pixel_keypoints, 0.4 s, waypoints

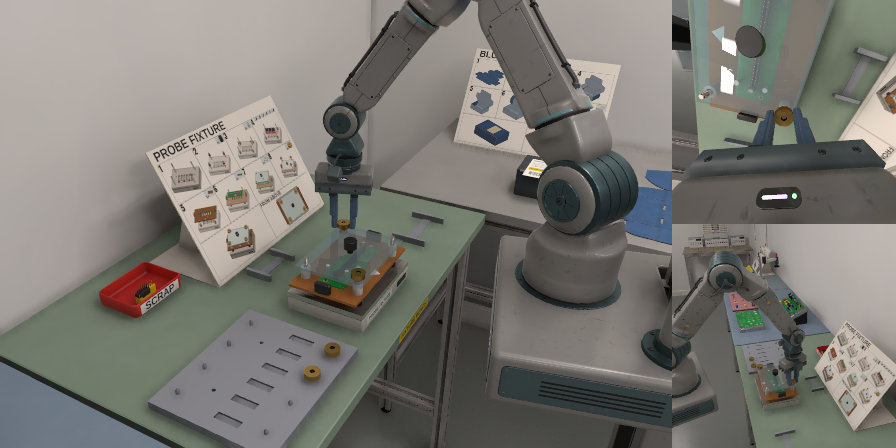R 16 -5 1277, 0 88 48, -99 -7 12, 26. Base. Camera 725, 0 -88 -48

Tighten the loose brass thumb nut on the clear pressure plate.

R507416500511502491503489509 B500500500
